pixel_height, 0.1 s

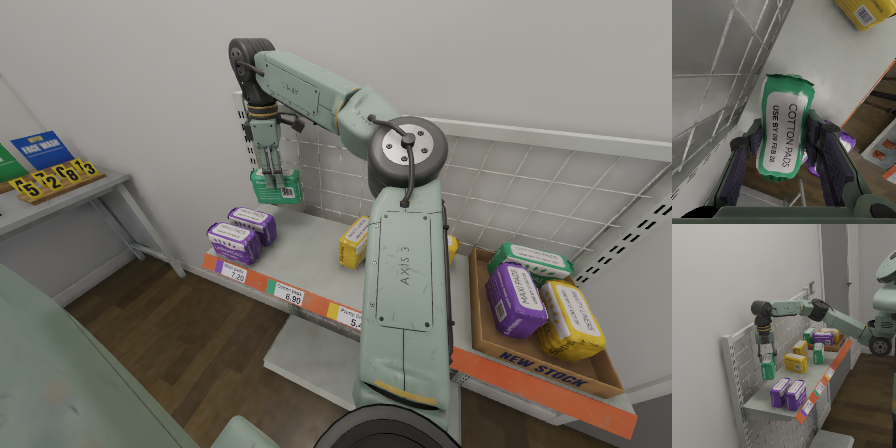R -157 284 529, 0 100 0, 11 0 -99, 48. Base. Camera 457, 0 65 76, 100 0 0

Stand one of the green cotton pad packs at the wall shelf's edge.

R277182172500445500499
